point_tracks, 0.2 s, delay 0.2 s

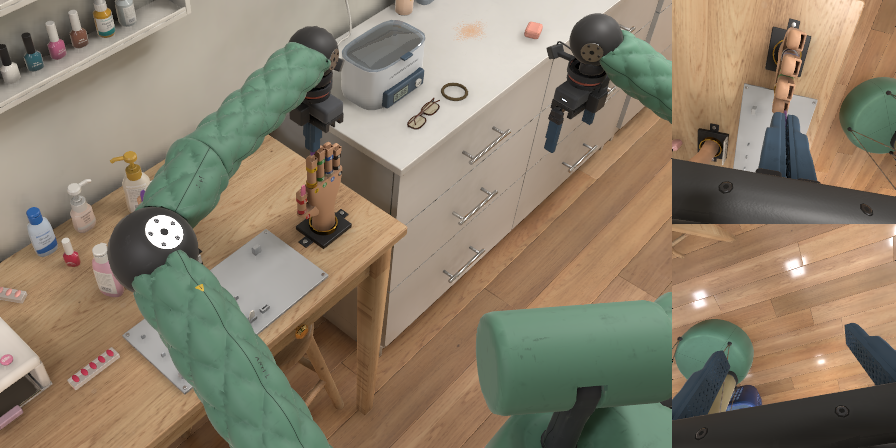R 448 -178 1590, -1 68 74, 73 -50 47, 110. L -44 -152 1567, -2 67 74, 73 52 -45, 1. Base. Camera 1313, 1 -68 -74
0: (583.2, 79.6, 1.501)
1: (548.1, 145.4, 1.559)
2: (588.7, 115.2, 1.620)
10: (311.7, 92.2, 1.478)
11: (315.6, 145.0, 1.562)
12: (307.7, 139.7, 1.572)
base: (0.000, 0.000, 0.000)

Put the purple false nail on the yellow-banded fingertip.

0: (582.8, 79.6, 1.501)
1: (547.8, 145.4, 1.559)
2: (588.4, 115.2, 1.620)
10: (311.6, 95.2, 1.482)
11: (315.3, 147.5, 1.567)
12: (307.8, 142.5, 1.576)
